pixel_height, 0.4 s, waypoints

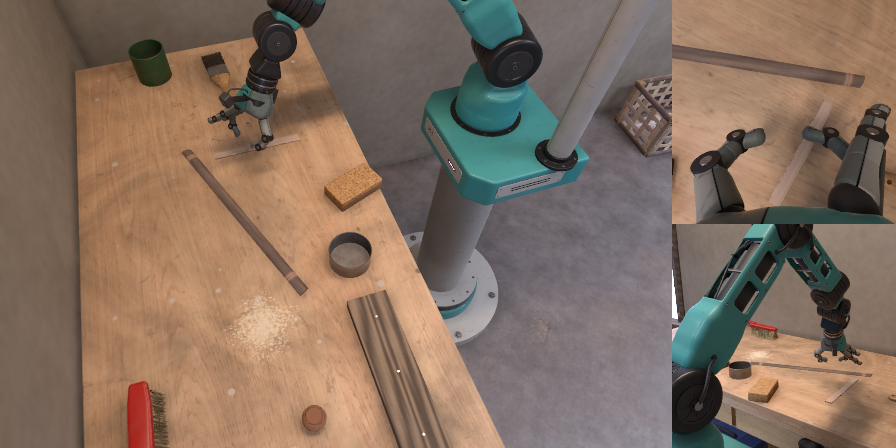R -193 734 727, -35 89 -31, -76 -7 65, 34, tips 0 -25 108, 19 83 111, 0 24 109, -19 84 111. Camera 811, 0 82 58, 100 0 0

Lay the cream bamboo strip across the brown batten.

R248122085501555497501t500500500i500503497m500500499r500501499
